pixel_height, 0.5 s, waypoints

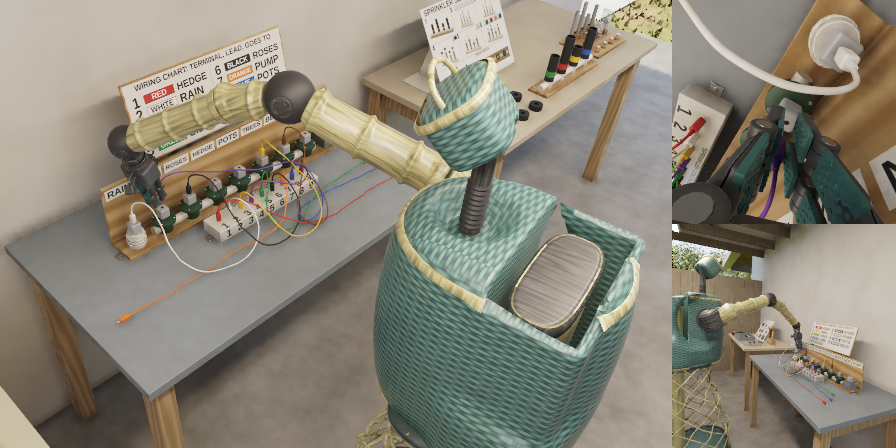R -443 1204 1488, 15 95 27, -88 1 47, 12. Base. Camera 1355, 3 65 76, 100 -5 0

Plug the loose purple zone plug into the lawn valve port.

R154202127500500500488 B500500500
